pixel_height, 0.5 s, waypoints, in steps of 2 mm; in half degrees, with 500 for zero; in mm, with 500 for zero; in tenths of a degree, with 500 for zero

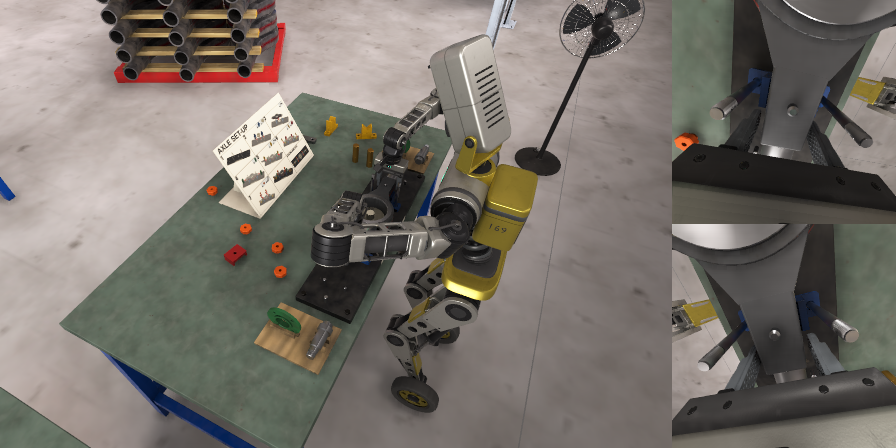R 201 1019 1130, 0 100 0, -90 0 44, 63. L 51 1020 825, 0 100 0, 90 0 -44, 63. Base. Camera 1933, 0 74 68, 100 -1 0

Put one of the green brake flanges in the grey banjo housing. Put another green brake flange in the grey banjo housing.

R391162486500535501475 L338247486500465500475 B499500500
